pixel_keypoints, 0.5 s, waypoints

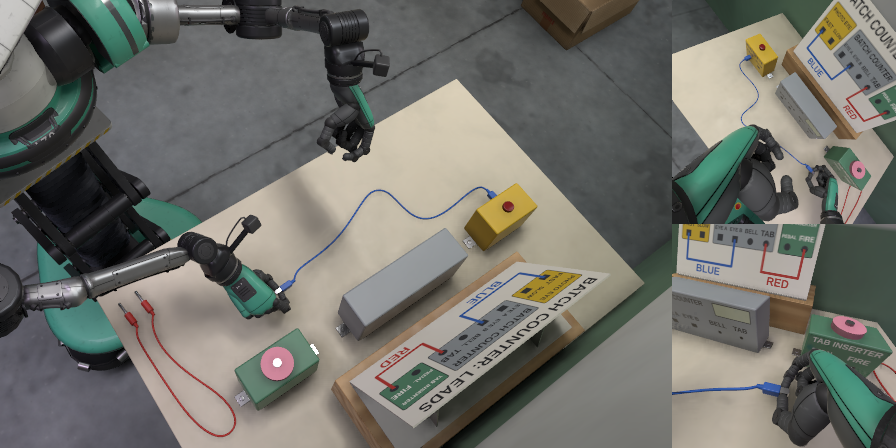R -114 141 1208, 33 13 93, 54 79 -30, 1, tips 18 34 107, 20 55 109, 6 44 63, -10 41 57, -22 41 51. L -1 -116 1052, -48 86 19, -68 -22 -70, 13, tips 17 -27 106, 17 -67 108, 7 -44 74, -10 -40 66, -21 -40 59. Base. Camera 1202, 8 -41 -91

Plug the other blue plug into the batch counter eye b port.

R419587486447585486451593486t502508496i501491494m500500500r500502499l500501500 L531310500491396498505406502t500500500i500500500m500500499r500500499l500500500 B500500500
